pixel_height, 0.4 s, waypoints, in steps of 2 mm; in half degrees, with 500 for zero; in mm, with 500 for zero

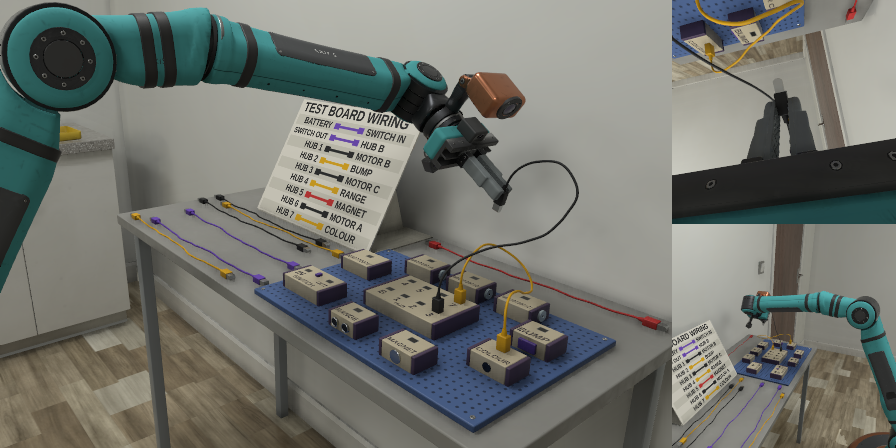R 247 233 881, 51 58 -64, 78 1 63, 11. Camera 1199, 0 31 95, 100 0 0

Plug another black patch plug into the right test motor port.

R526251436497501496489
